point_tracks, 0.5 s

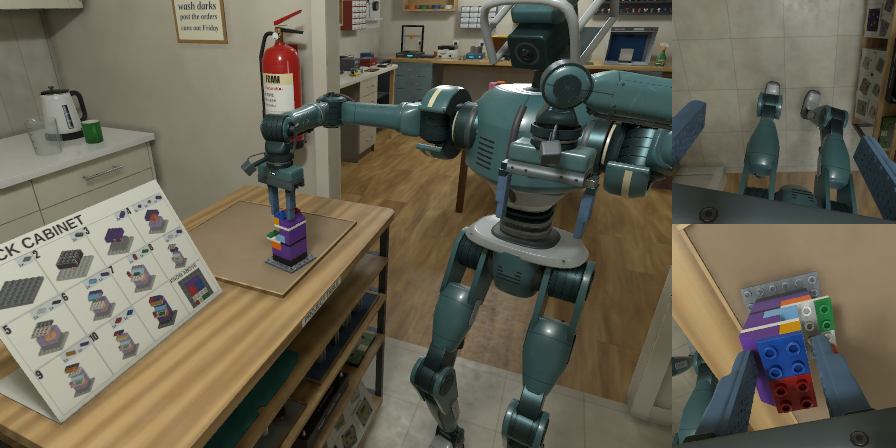R -131 -30 1136, 1 90 43, -79 -25 55, 42. L 323 -8 732, 1 90 43, -77 -27 58, 110. Base. Camera 613, -1 -90 -43
0: (278.9, 164.3, 1.085)
1: (291.2, 213.8, 1.119)
2: (272.9, 207.8, 1.153)
10: (551.9, 144.7, 0.680)
11: (497.9, 208.1, 0.770)
12: (581.7, 229.4, 0.694)
base: (0.000, 0.000, 0.000)

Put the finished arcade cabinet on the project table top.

0: (281.0, 157.5, 1.079)
1: (296.0, 210.3, 1.098)
2: (272.5, 198.9, 1.164)
10: (551.8, 144.8, 0.680)
11: (497.7, 208.3, 0.770)
12: (581.5, 229.5, 0.694)
